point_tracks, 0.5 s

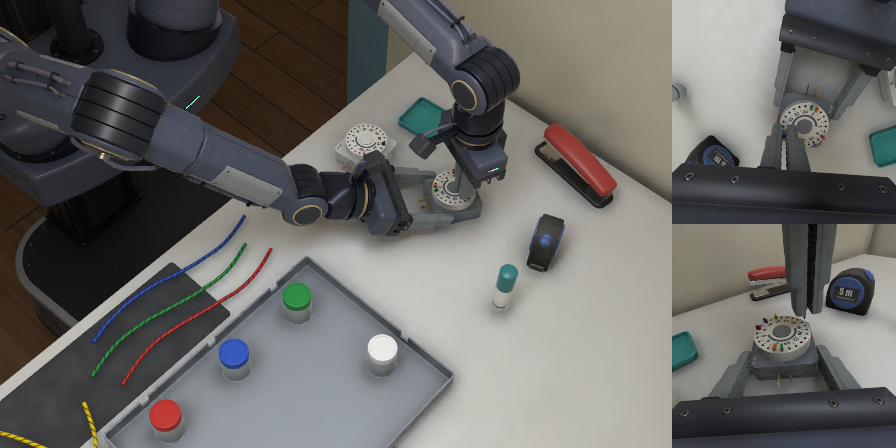R 151 -39 1417, 90 1 44, 26 80 -55, 74. L 187 -54 1362, 0 57 82, -41 -75 52, 5. Camera 1966, 0 -57 -82
0: (364.3, 195.6, 1.365)
1: (424.5, 173.7, 1.443)
2: (444.0, 221.8, 1.392)
10: (473.4, 132.9, 1.264)
11: (459.0, 180.0, 1.369)
12: (467.0, 192.4, 1.356)

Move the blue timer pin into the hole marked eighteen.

0: (364.3, 195.5, 1.365)
1: (425.6, 176.2, 1.440)
2: (442.9, 219.2, 1.395)
10: (473.5, 137.5, 1.269)
11: (459.2, 185.4, 1.373)
12: (466.7, 195.0, 1.363)
